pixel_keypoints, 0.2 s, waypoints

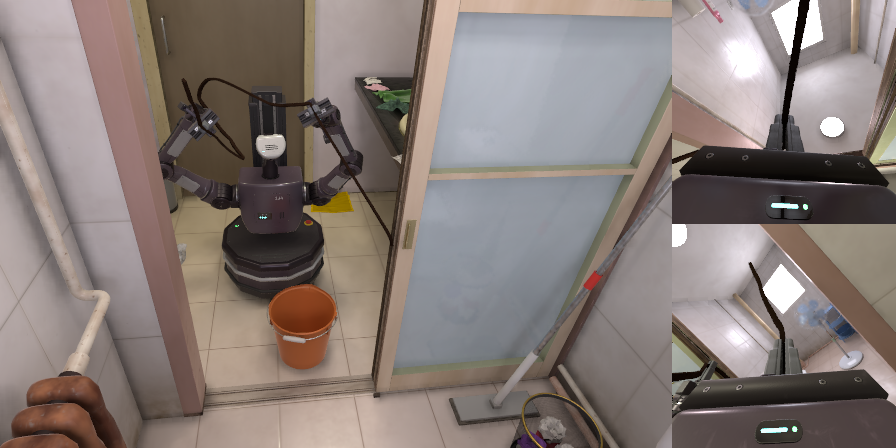R -430 -311 1403, 28 34 -90, -71 70 4, 4. L -68 -338 1278, -4 16 -99, 88 -46 -12, 4. Camera 1556, 4 -83 -56

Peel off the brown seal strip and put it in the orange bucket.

R367337488367334485365339484 L480334500479327500474330500
